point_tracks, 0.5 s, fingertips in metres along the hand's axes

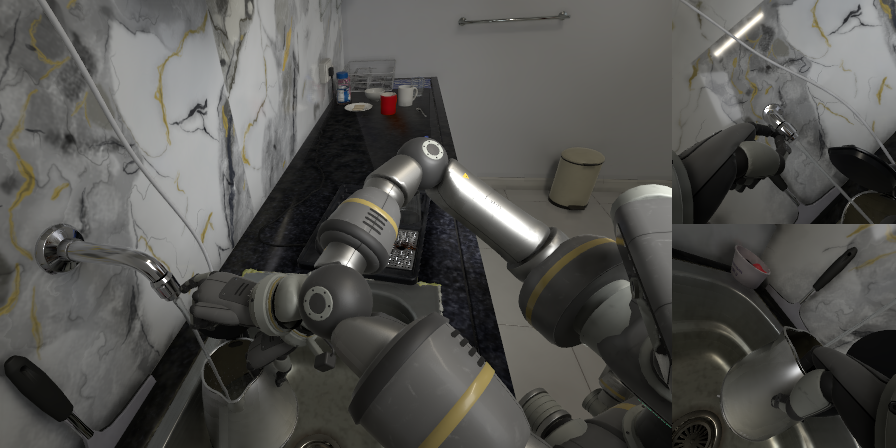R -103 261 588, 5 82 57, -99 10 -6, 0, tips 12 32 104, 15 44 104, 3 42 105, -11 43 103, -23 56 91. L -160 121 467, -48 61 63, 82 57 7, 0, tips 28 -65 79, 24 -92 102, 4 -34 54, -8 -32 49, -18 -31 46. Camera 588, -7 -83 -56
0: (260.1, 334.3, 0.520)
1: (278.4, 380.5, 0.589)
2: (266.2, 382.0, 0.588)
3 thumb: (0.012, 0.032, 0.104)
4 index: (0.015, 0.044, 0.104)
5 middle: (0.003, 0.042, 0.105)
6 ring: (-0.011, 0.043, 0.103)
7 little: (-0.023, 0.056, 0.091)
10: (241.7, 266.9, 0.392)
11: (218.8, 320.1, 0.468)
12: (205.9, 311.6, 0.466)
13 thumb: (0.028, -0.065, 0.079)
14 index: (0.024, -0.092, 0.102)
15 middle: (0.004, -0.034, 0.054)
16 ring: (-0.008, -0.032, 0.049)
17 little: (-0.018, -0.031, 0.046)

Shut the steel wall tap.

0: (261.3, 332.5, 0.517)
1: (278.3, 378.9, 0.587)
2: (265.9, 380.3, 0.585)
3 thumb: (0.013, 0.062, 0.088)
4 index: (0.016, 0.029, 0.097)
5 middle: (0.004, 0.036, 0.102)
6 ring: (-0.010, 0.037, 0.100)
7 little: (-0.023, 0.055, 0.091)
10: (242.6, 266.2, 0.391)
11: (219.4, 319.5, 0.467)
12: (206.5, 311.0, 0.466)
16 ring: (-0.008, -0.031, 0.049)
